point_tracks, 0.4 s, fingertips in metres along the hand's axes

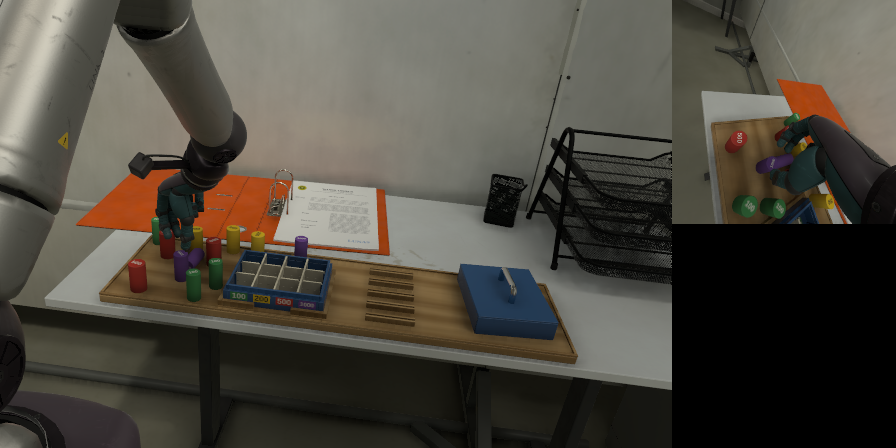R -261 21 915, -9 89 44, -63 -39 67, 34, tips 15 22 125, 24 71 125, 6 71 126, -10 40 66, -21 39 60. Base. Camera 538, 8 -89 -44
0: (174.7, 167.8, 0.862)
1: (184.9, 242.2, 0.896)
2: (170.9, 229.0, 0.933)
3 thumb: (0.015, 0.022, 0.125)
4 index: (0.024, 0.071, 0.125)
5 middle: (0.006, 0.071, 0.126)
6 ring: (-0.010, 0.040, 0.066)
7 little: (-0.021, 0.039, 0.060)
base: (0.000, 0.000, 0.000)

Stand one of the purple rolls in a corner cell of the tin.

0: (177.2, 185.5, 0.874)
1: (187.2, 258.2, 0.909)
2: (173.4, 244.6, 0.945)
3 thumb: (0.015, 0.023, 0.125)
7 little: (-0.021, 0.039, 0.059)
